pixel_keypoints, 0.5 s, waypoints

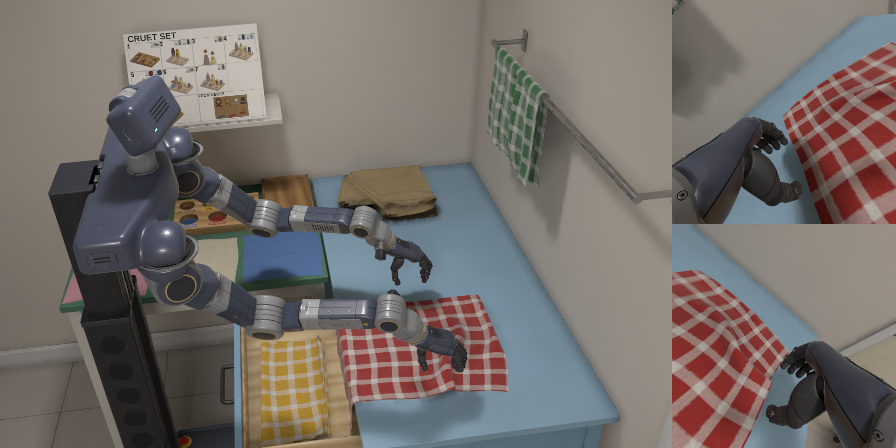R 252 338 1676, 11 81 57, 98 -19 7, 58, tips 15 10 124, 21 83 126, 4 83 126, -13 84 121, -28 85 109. L 211 156 1943, 11 81 57, -99 15 -1, 59, tips 15 -10 124, 21 -83 126, 4 -84 125, -12 -84 122, -28 -86 109. Base. Camera 2117, -4 -82 -57

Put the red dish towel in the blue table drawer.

R610663513597718513622713512t500505500i500495500m500495499r500495500l500495500 L576538505563591504592586505t500500500i500500500m500501500r500500500l500501501 B500500500
